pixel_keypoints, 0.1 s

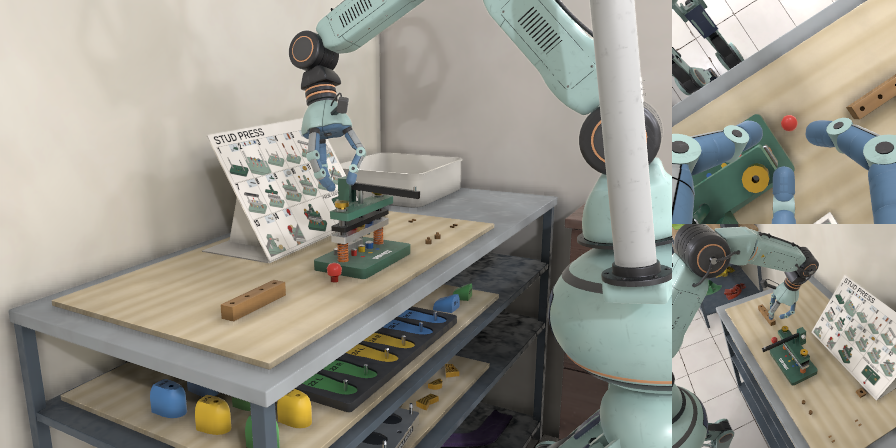R -1 -81 1262, 16 98 -14, -98 18 13, 38, tips 0 -27 147, 24 14 146, -23 13 146. Base. Camera 441, -3 -97 -25

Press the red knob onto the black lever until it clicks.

R488375483511467504483473498t500499500i500500500m500500500
